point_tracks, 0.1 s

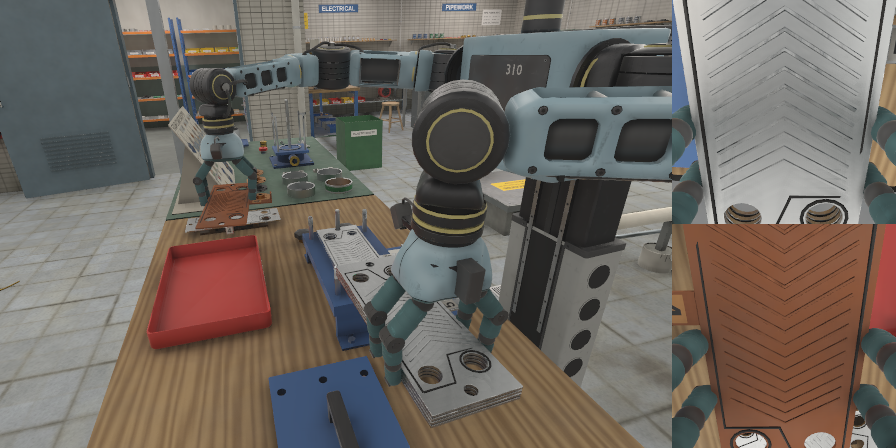R -230 -62 836, 3 91 40, -99 9 -13, 83, tips 19 -49 131, 19 50 132, -19 50 132, -19 -49 132. L 96 124 397, 1 89 46, 95 -15 27, 83, tips 19 49 131, 19 -50 132, -19 -50 132, -19 50 132. Base. Camera 1291, -3 -91 -41
0: (219.9, 138.0, 0.787)
1: (252.6, 192.1, 0.842)
2: (203.5, 195.8, 0.829)
3: (0.019, -0.049, 0.131)
4: (0.019, 0.050, 0.132)
5: (-0.019, 0.050, 0.132)
6: (-0.019, -0.049, 0.132)
10: (442.9, 243.3, 0.341)
11: (472.6, 333.3, 0.411)
12: (383.1, 357.3, 0.383)
13: (0.019, 0.049, 0.131)
14: (0.019, -0.050, 0.132)
15: (-0.019, -0.050, 0.132)
16: (-0.019, 0.050, 0.132)
base: (0.000, 0.000, 0.000)

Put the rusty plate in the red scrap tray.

0: (217.1, 139.8, 0.785)
1: (246.8, 194.0, 0.840)
2: (204.6, 197.5, 0.829)
3: (0.019, -0.021, 0.129)
4: (0.019, 0.006, 0.124)
5: (-0.019, 0.005, 0.124)
6: (-0.019, -0.006, 0.125)
10: (438.0, 246.8, 0.339)
11: (462.5, 337.5, 0.407)
12: (385.3, 358.6, 0.383)
13: (0.019, 0.020, 0.129)
14: (0.019, -0.006, 0.125)
15: (-0.019, -0.006, 0.125)
16: (-0.019, 0.006, 0.125)
base: (0.027, 0.000, 0.078)
